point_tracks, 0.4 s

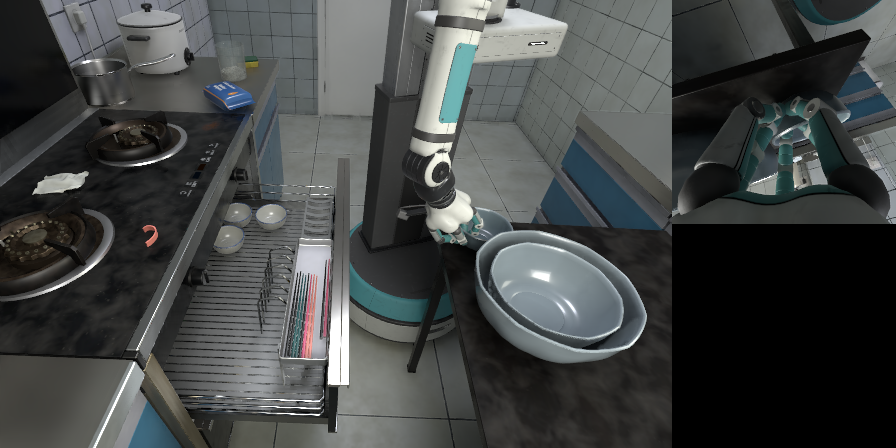R 290 29 844, 49 55 68, 79 -60 -8, 16, tips 0 -8 144, 11 -2 147, 10 17 147, -8 17 148, -9 -1 151. Camera 906, 2 -75 -66
0: (444.7, 205.4, 0.762)
1: (452.8, 239.8, 0.845)
2: (465.3, 230.7, 0.842)
3: (0.000, -0.008, 0.144)
4: (0.011, -0.002, 0.147)
5: (0.010, 0.017, 0.147)
6: (-0.008, 0.017, 0.148)
7: (-0.009, -0.001, 0.151)

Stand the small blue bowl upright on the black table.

0: (444.5, 205.3, 0.762)
1: (447.7, 243.5, 0.846)
2: (470.6, 226.6, 0.841)
3: (0.000, -0.033, 0.144)
4: (0.033, -0.008, 0.147)
5: (0.018, 0.025, 0.147)
6: (-0.018, 0.025, 0.146)
7: (-0.034, -0.005, 0.148)
